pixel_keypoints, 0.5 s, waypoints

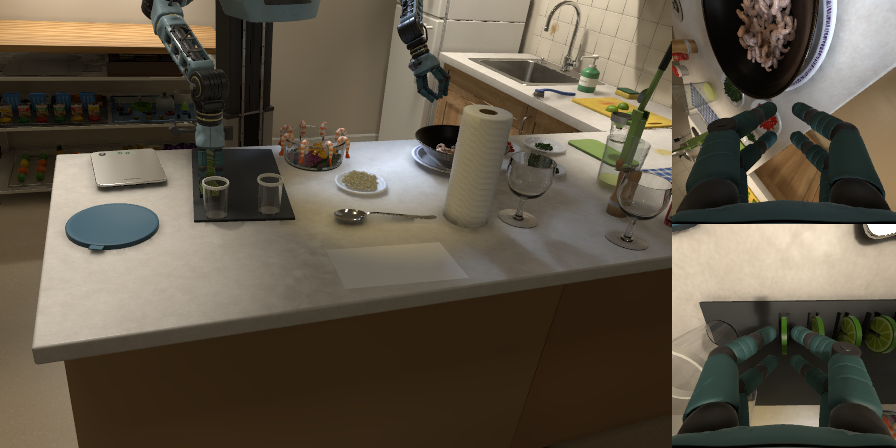R -304 -119 1413, -9 87 48, -22 -49 85, 14, tips 18 -16 131, 19 15 131, -19 15 131, -19 -15 131. L 329 -415 1879, 41 90 13, -71 23 66, 15, tips 19 16 131, 19 -15 131, -19 -16 131, -19 15 131. Base. Camera 1570, 9 -88 -47

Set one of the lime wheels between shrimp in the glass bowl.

R374366507375439509374432504t500502500i500498500m500498500r500502500 L586255500t500500500i500500500m500500500r500500500 B500500500
